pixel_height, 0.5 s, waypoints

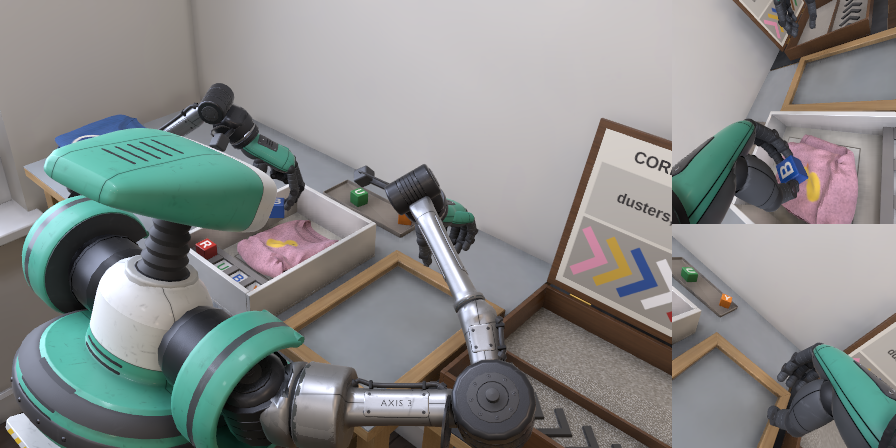R 180 710 975, 5 100 7, 61 -9 79, 34, tips 15 22 125, 21 71 125, 4 71 125, -13 71 121, -28 74 109. L -102 733 1162, 0 100 -1, -100 0 2, 25, tips 15 -26 124, 23 -66 125, 6 -66 126, -10 -42 56, -22 -42 51. Base. Camera 873, 1 56 83, 100 -2 0

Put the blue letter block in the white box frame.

R434250164500500500499t500500500i500500500m500500501r500500500l500500500 L246228133500569500485t502486496i499507498m500507498r500501501l501501501
